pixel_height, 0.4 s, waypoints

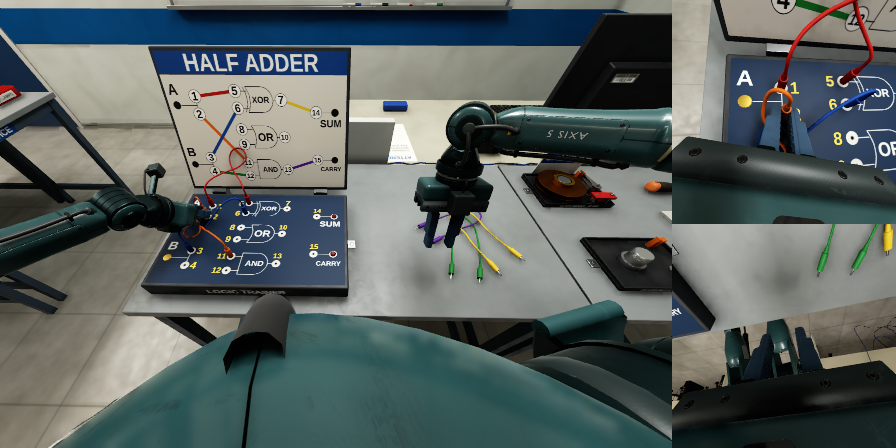R 199 378 278, -1 94 -33, 100 1 0, 30. L -350 465 430, 16 75 64, 97 0 -24, 10. Base. Head -13 50. Camera 534, 0 76 64, 100 0 0

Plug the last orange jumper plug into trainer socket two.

R437239155500500500500 L203218051497500501490 B500500500
